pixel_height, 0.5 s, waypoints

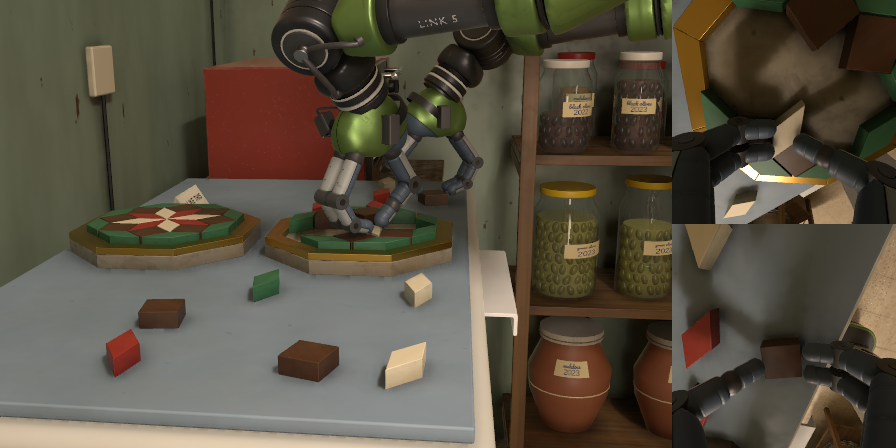R 140 248 1185, 0 100 0, 98 0 22, 32, tips 0 -25 129, 12 24 131, -12 24 131. L 36 228 899, 0 100 1, 80 0 60, 14, tips 0 16 129, 12 -15 131, -12 -15 131. Base. Camera 273, 0 24 97, 100 2 0

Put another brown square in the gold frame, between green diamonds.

R433193025500500500490t500506498i500495498m500495498 L367218058500504500508t500504500i500496500m500496500 B500500500
